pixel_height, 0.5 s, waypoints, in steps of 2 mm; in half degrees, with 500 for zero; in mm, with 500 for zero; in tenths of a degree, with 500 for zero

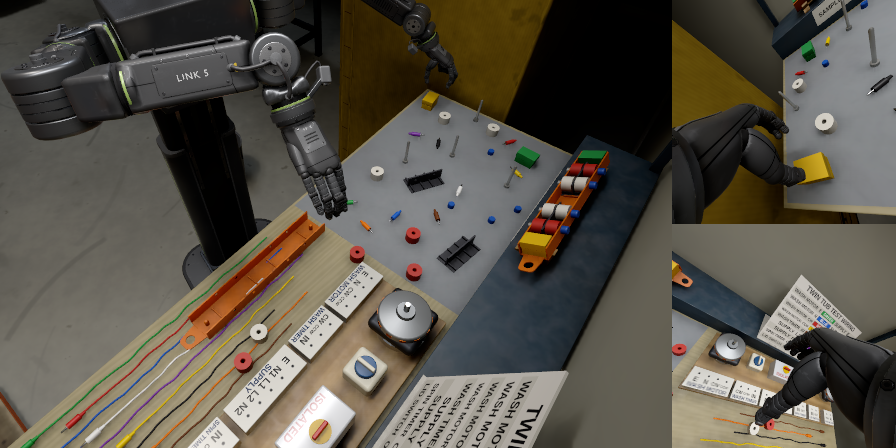R -17 506 462, 0 100 0, 57 0 -82, 81, tips 13 -10 103, 18 89 104, 3 90 105, -11 90 102, -24 88 86. L 323 791 1168, -1 100 0, -96 -1 27, 52, tips 13 -8 105, 20 -72 106, 5 -72 105, -8 -34 56, -18 -33 50. Base. Camera 1748, 1 79 61, 100 -1 0

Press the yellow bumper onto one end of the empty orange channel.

R322187621 L431087464500517499499t500500500i500500500m500500500r500500500l500500500 B500500500
